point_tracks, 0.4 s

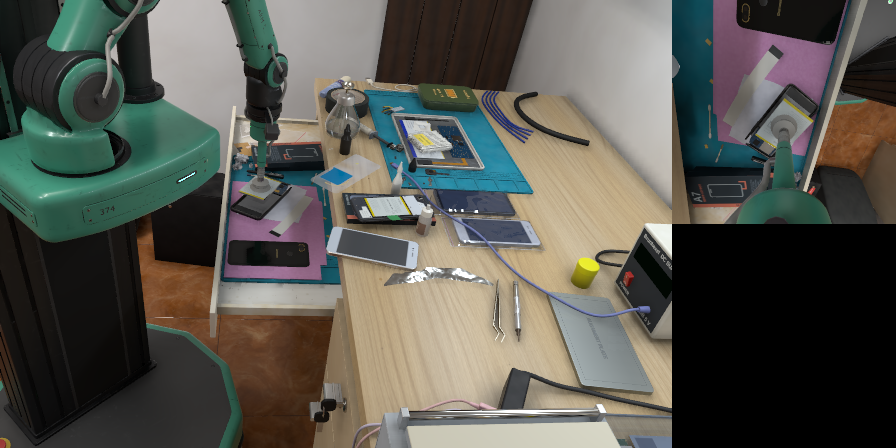R -162 -74 1260, -12 80 59, -94 11 -33, 0. Camera 744, 11 -80 -59
0: (261.6, 138.9, 1.189)
1: (263.7, 188.1, 1.263)
2: (254.6, 189.0, 1.256)

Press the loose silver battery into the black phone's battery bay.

0: (260.9, 145.4, 1.198)
1: (263.1, 193.9, 1.272)
2: (254.0, 194.8, 1.265)
